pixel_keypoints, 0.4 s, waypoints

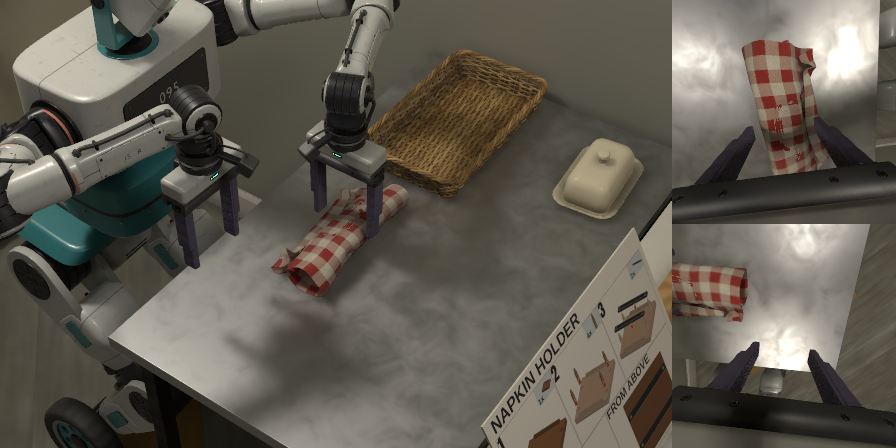R -194 30 1727, 2 72 69, -61 55 -56, 80. L 17 -14 1873, 1 72 69, -81 -40 43, 97. Base. Camera 1355, -1 -72 -69

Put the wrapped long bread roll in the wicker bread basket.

R368441500 L510435516484494514537532516 B500500500
